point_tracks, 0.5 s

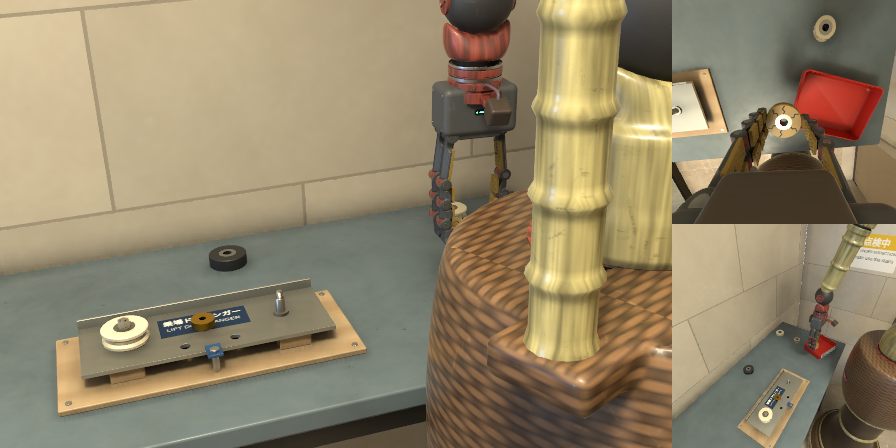R 169 -3 1091, 3 92 40, 97 -12 20, 54. Camera 557, -5 -92 -39
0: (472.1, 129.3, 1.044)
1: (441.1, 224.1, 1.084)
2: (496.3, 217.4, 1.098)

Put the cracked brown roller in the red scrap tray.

0: (550.5, 134.0, 1.068)
1: (520.8, 224.8, 1.114)
2: (570.0, 221.0, 1.118)
